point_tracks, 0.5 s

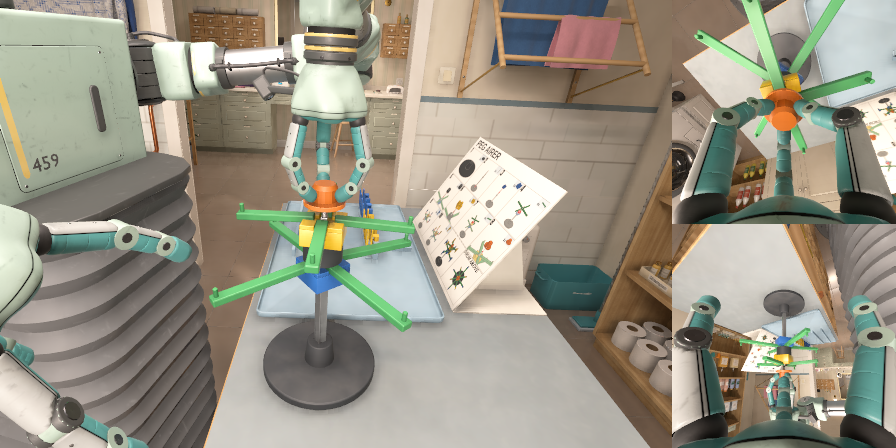R -167 87 273, 26 54 80, -51 -63 59, 142, tips 0 -82 147, 71 41 146, -71 41 146. L -15 -47 487, -5 90 43, -11 -43 89, 27, tips 0 21 146, 18 -10 147, -20 -11 146. Base. Camera 471, 5 -90 -43
0: (-88.0, 272.2, 0.177)
1: (125.7, 453.3, 0.226)
2: (89.7, 266.1, 0.321)
3: (0.000, -0.082, 0.147)
4: (0.071, 0.041, 0.146)
5: (-0.071, 0.041, 0.146)
10: (327.9, 89.2, 0.436)
11: (322.3, 180.9, 0.509)
12: (325.4, 193.5, 0.466)
13: (0.000, 0.021, 0.146)
14: (0.018, -0.010, 0.147)
15: (-0.020, -0.011, 0.146)
base: (0.000, 0.000, 0.000)

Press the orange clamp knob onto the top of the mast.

0: (-88.2, 272.3, 0.177)
1: (125.6, 453.5, 0.226)
2: (89.7, 266.1, 0.321)
3: (0.000, -0.083, 0.147)
10: (328.2, 100.3, 0.441)
11: (323.0, 191.5, 0.507)
12: (325.1, 200.5, 0.478)
13: (0.000, 0.009, 0.141)
14: (0.002, -0.001, 0.139)
15: (-0.004, -0.004, 0.139)
